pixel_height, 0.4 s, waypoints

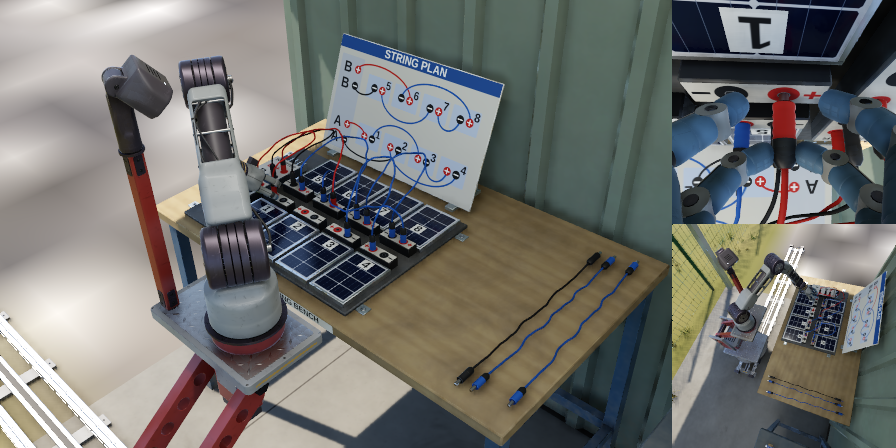R -267 1189 1865, 44 72 53, -77 0 63, 43, tips 18 -29 147, 18 30 147, -18 14 144, -18 -14 144. Camera 1267, -3 58 81, 100 6 0

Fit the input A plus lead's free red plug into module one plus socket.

R269188073500500500499t500500500i500500500m500502499r500498499
